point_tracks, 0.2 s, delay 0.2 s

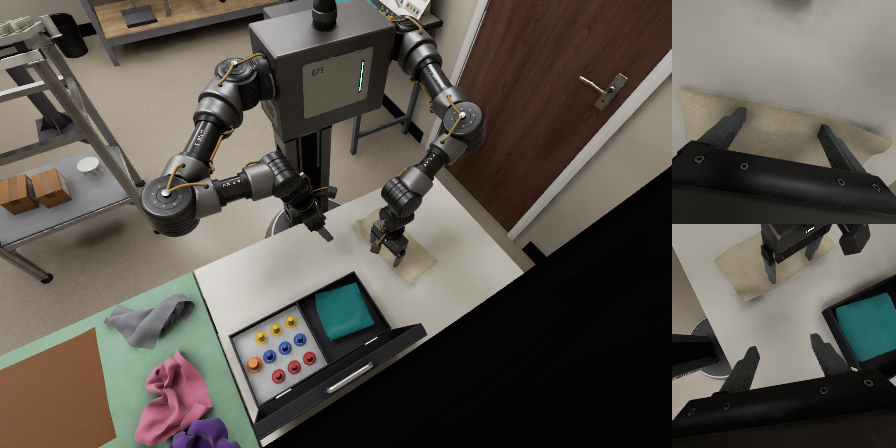R -32 10 1024, 41 52 75, 27 72 -64, 72. L 158 89 1122, -4 54 84, -62 -67 40, 100. Base. Camera 1835, 5 -54 -84
0: (304.9, 203.6, 0.934)
1: (320.4, 215.4, 1.053)
2: (328.1, 237.9, 0.994)
10: (390.0, 230.9, 1.022)
11: (371.2, 237.6, 1.147)
12: (396.4, 263.6, 1.098)
base: (0.000, 0.000, 0.000)

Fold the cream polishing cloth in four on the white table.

0: (304.9, 203.6, 0.934)
1: (320.5, 215.4, 1.053)
2: (328.2, 237.9, 0.994)
10: (382.2, 226.6, 1.030)
11: (365.8, 232.8, 1.157)
12: (387.6, 260.3, 1.104)
base: (0.000, 0.000, 0.001)
